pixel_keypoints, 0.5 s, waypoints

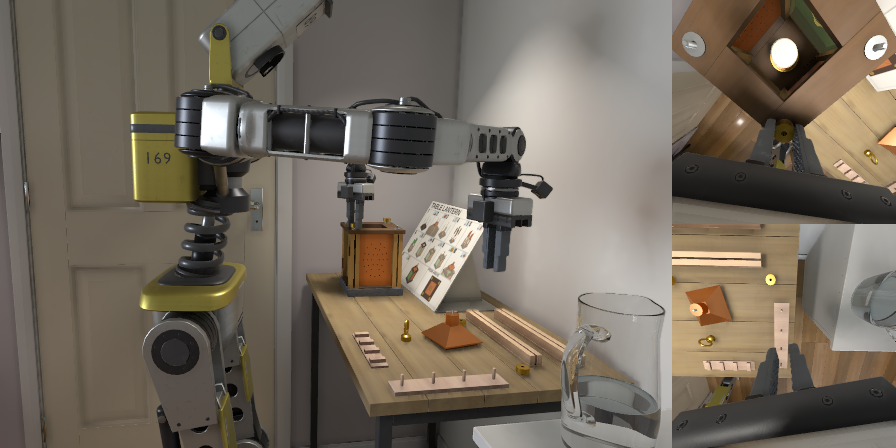R 284 70 851, -2 99 15, 42 14 -90, 16. L 55 -1 1405, -2 99 14, 65 12 -75, 23. Base. Camera 1199, 2 -99 -14

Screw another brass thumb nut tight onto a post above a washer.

R661457500 L519438500516499501520497499 B500500500
